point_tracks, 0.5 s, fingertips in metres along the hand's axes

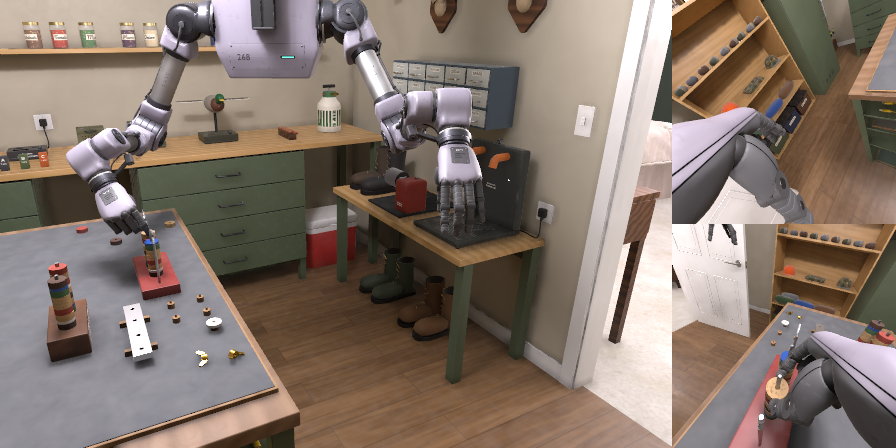R -470 20 1212, 36 76 54, 47 35 -81, 16, tips 15 25 125, 22 67 126, 5 44 67, -12 41 59, -27 39 54. L 213 -13 954, 0 93 36, 5 -36 93, 96, tips 15 12 123, 26 -105 124, 5 -106 125, -16 -106 122, -40 -102 103. Base. Camera 584, 0 -93 -36
0: (115.1, 192.2, 1.148)
1: (143.1, 228.4, 1.227)
2: (145.3, 233.7, 1.198)
3 thumb: (0.015, 0.025, 0.125)
4 index: (0.022, 0.067, 0.126)
5 middle: (0.005, 0.044, 0.067)
6 ring: (-0.012, 0.041, 0.059)
7 little: (-0.027, 0.039, 0.054)
10: (449.9, 155.3, 0.911)
11: (440.1, 206.4, 1.008)
12: (449.9, 227.1, 0.899)
13 thumb: (0.015, 0.012, 0.123)
14 index: (0.026, -0.105, 0.124)
15 middle: (0.005, -0.106, 0.125)
16 ring: (-0.016, -0.106, 0.122)
17 little: (-0.040, -0.102, 0.103)
base: (0.000, 0.000, 0.000)

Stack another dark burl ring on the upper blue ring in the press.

0: (115.1, 192.3, 1.148)
1: (142.9, 228.0, 1.230)
2: (145.6, 234.3, 1.195)
3 thumb: (0.015, 0.020, 0.125)
4 index: (0.022, 0.073, 0.126)
5 middle: (0.005, 0.044, 0.069)
6 ring: (-0.012, 0.040, 0.061)
7 little: (-0.027, 0.039, 0.056)
